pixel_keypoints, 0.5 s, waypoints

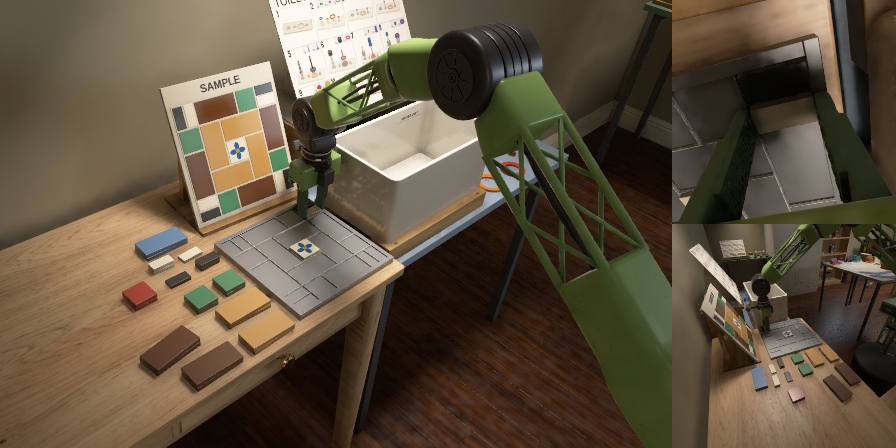R -56 -30 1454, -10 79 61, 71 -37 60, 45. Base. Camera 890, 10 -79 -61

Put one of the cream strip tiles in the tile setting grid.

R478412500462489497487469503 B500500500
